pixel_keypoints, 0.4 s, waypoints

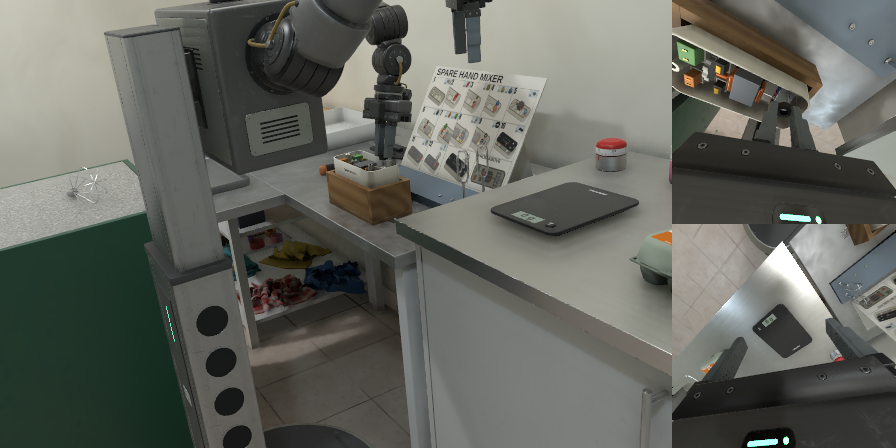R 228 -301 1163, 12 93 36, -2 -36 93, 110. L 111 -168 1552, -7 98 20, 68 19 -71, 18. Base. Camera 568, -12 -92 -36

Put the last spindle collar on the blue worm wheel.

R625138500 L551320503550399507543398498
